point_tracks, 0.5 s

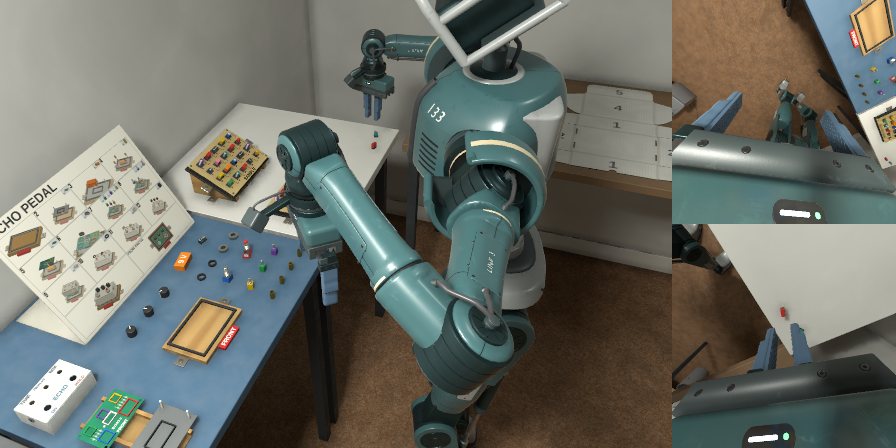R 104 -313 1679, 3 76 65, -81 -37 46, 20. L -28 65 871, 4 76 64, -32 -60 73, 110. Base. Camera 1817, -4 -76 -65
0: (372.2, 74.1, 1.601)
1: (377.5, 115.0, 1.670)
2: (365.8, 111.1, 1.688)
10: (310.8, 203.4, 0.793)
11: (303.6, 240.0, 0.918)
12: (330.2, 297.8, 0.823)
base: (0.000, 0.000, 0.000)

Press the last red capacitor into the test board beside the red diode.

0: (373.3, 77.1, 1.610)
1: (379.1, 117.7, 1.678)
2: (367.6, 113.9, 1.697)
10: (310.8, 203.3, 0.793)
11: (303.6, 239.9, 0.918)
12: (330.1, 297.8, 0.823)
